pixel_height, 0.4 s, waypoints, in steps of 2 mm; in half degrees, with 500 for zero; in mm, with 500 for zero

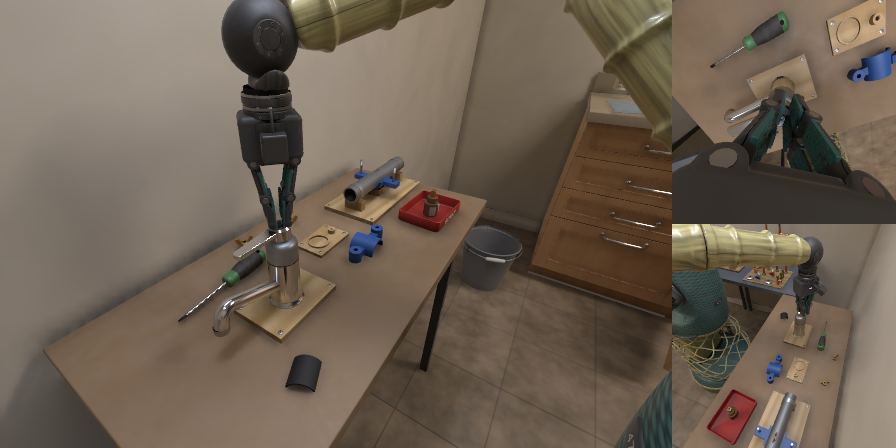R -89 240 436, -1 100 0, 96 1 28, 9. Camera 1199, 0 52 86, 100 0 0

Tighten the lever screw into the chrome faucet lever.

R283211479501604500491
